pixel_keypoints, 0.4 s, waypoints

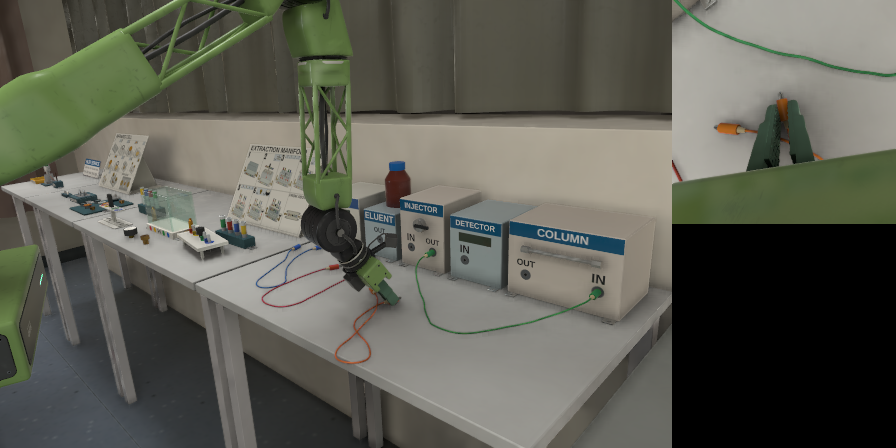R 125 168 1103, 58 67 46, 43 22 -87, 12. Base. Camera 489, -8 -96 -28

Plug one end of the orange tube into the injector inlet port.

R527515499552568498558571508 B500500500
